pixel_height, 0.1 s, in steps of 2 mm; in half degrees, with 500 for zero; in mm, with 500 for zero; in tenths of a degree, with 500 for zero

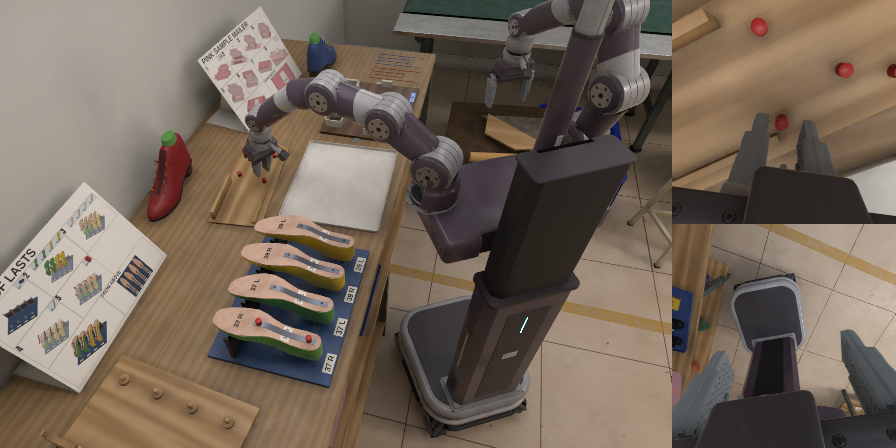R 454 836 1206, 0 100 0, 97 0 25, 94. L -283 1034 1157, -14 98 14, 71 0 70, 27. Base. Camera 1946, -3 75 66, 100 4 0

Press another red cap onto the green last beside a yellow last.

R504098555 L261172448500500500500
